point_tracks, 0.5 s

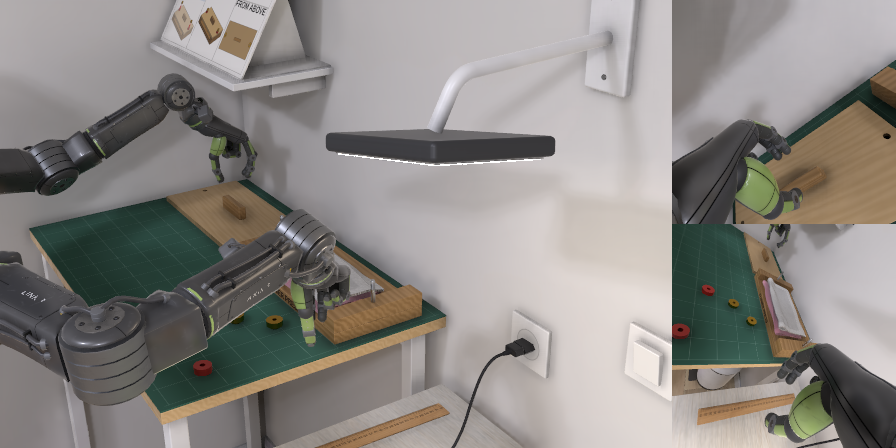R -33 148 1340, 5 89 45, 12 -46 88, 46, tips 15 16 125, 23 77 126, 6 77 125, -10 41 66, -21 39 60. L -223 -109 1981, 4 92 39, -86 22 -45, 45, tips 15 -17 124, 24 -77 125, 6 -78 125, -10 -40 66, -22 -39 60. Base. Camera 805, -3 -91 -40
0: (306.9, 252.0, 1.286)
1: (309.1, 336.4, 1.311)
2: (315.5, 311.4, 1.370)
3: (0.015, 0.016, 0.125)
4: (0.023, 0.077, 0.126)
5: (0.006, 0.077, 0.125)
6: (-0.010, 0.041, 0.066)
7: (-0.021, 0.039, 0.060)
10: (227.9, 119.4, 1.935)
11: (218.5, 175.7, 1.967)
12: (246.1, 169.8, 1.996)
13: (0.015, -0.017, 0.124)
14: (0.024, -0.077, 0.125)
15: (0.006, -0.078, 0.125)
16: (-0.010, -0.040, 0.066)
17: (-0.022, -0.039, 0.060)
base: (0.000, 0.000, 0.000)

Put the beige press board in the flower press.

0: (306.5, 268.5, 1.214)
1: (313.5, 358.3, 1.234)
2: (306.6, 332.9, 1.294)
5: (0.006, 0.077, 0.126)
10: (228.4, 133.9, 1.963)
11: (218.3, 188.9, 1.996)
12: (245.6, 182.8, 2.026)
17: (-0.021, -0.039, 0.060)
